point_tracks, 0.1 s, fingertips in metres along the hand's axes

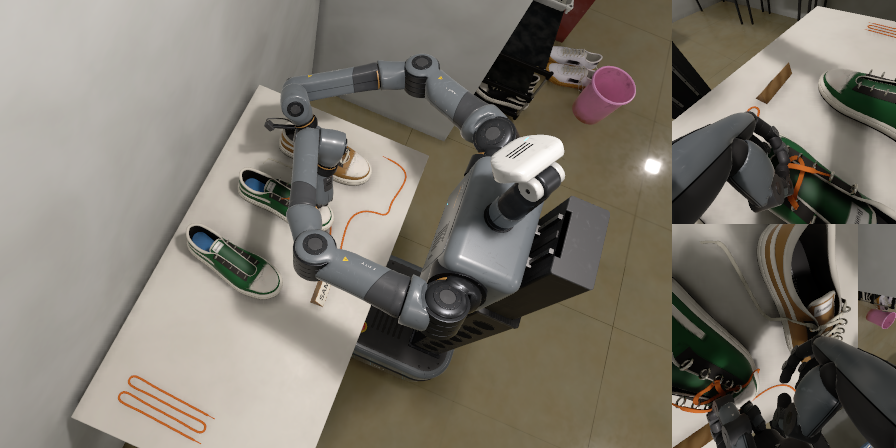R -47 -147 1474, 21 97 13, 33 -20 92, 4, tips 17 32 107, 25 61 109, 6 44 74, -13 41 67. L -100 -67 1476, -64 19 74, -44 -89 -14, 0, tips 17 -39 108, 24 -50 109, 6 -45 63, -14 -43 56. Base. Camera 1452, 11 -34 -93
0: (309.0, 129.5, 1.458)
1: (316.8, 171.9, 1.463)
2: (319.8, 170.9, 1.485)
3 thumb: (0.017, 0.032, 0.107)
4 index: (0.025, 0.061, 0.109)
5 middle: (0.006, 0.044, 0.074)
6 ring: (-0.013, 0.041, 0.067)
10: (326.5, 189.2, 1.387)
11: (298.5, 196.3, 1.475)
12: (301.6, 202.6, 1.478)
13 thumb: (0.017, -0.039, 0.108)
14 index: (0.024, -0.050, 0.109)
15 middle: (0.006, -0.045, 0.063)
16 ring: (-0.014, -0.043, 0.056)
base: (0.000, 0.000, 0.000)

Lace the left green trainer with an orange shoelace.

0: (309.9, 128.2, 1.457)
1: (317.6, 170.5, 1.462)
2: (320.7, 169.6, 1.485)
10: (324.1, 189.1, 1.388)
11: (296.2, 196.2, 1.476)
12: (299.3, 202.5, 1.478)
13 thumb: (0.018, -0.045, 0.105)
14 index: (0.024, -0.045, 0.106)
